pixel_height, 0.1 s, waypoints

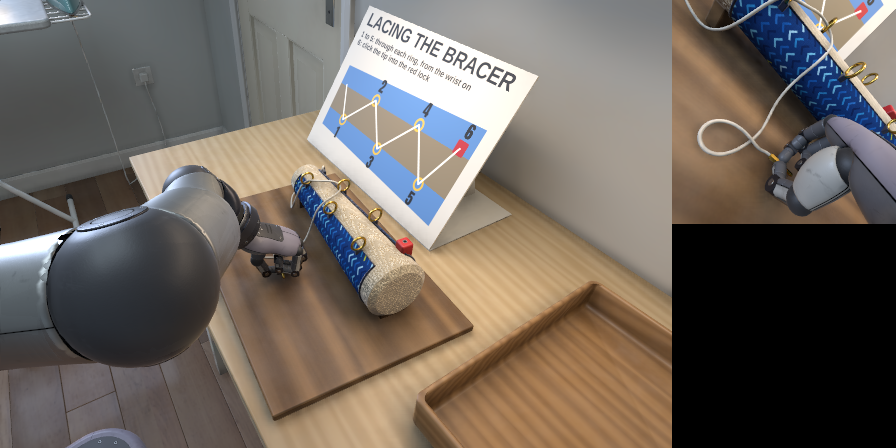R -76 497 483, 0 100 0, 96 0 28, 0, tips 15 35 90, 15 48 92, 6 37 56, -8 35 50. Base. Camera 509, 1 63 77, 100 -1 0

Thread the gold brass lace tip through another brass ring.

R280275010500500500501t500502499i500498499m500500500r500500500 B501500500
